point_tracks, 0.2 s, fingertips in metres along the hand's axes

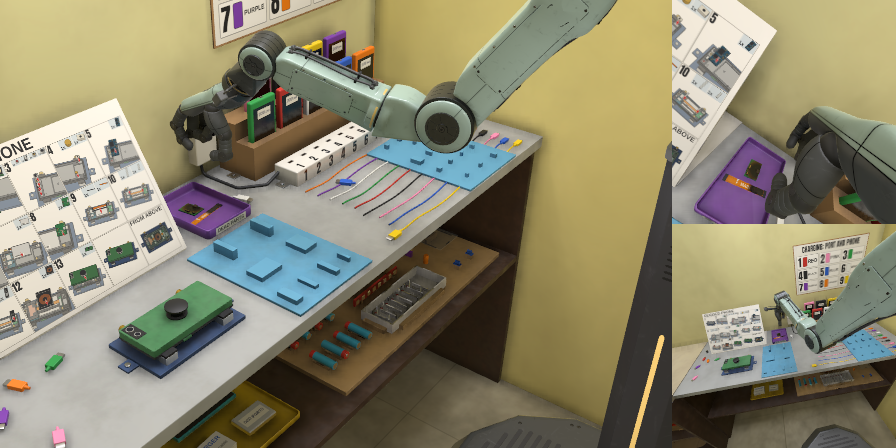R -259 -133 1638, -9 86 50, -81 -35 47, 29, tips 22 23 129, 22 90 131, 8 52 90, -13 49 80. Camera 874, 1 -85 -52
0: (201.9, 96.3, 1.578)
1: (210.8, 158.3, 1.627)
2: (192.1, 150.3, 1.650)
3 thumb: (0.022, 0.023, 0.129)
4 index: (0.022, 0.090, 0.131)
5 middle: (0.008, 0.052, 0.090)
6 ring: (-0.013, 0.049, 0.080)

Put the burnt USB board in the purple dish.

0: (202.9, 91.8, 1.573)
1: (212.2, 154.2, 1.621)
2: (193.4, 146.4, 1.644)
5 middle: (0.007, 0.052, 0.090)
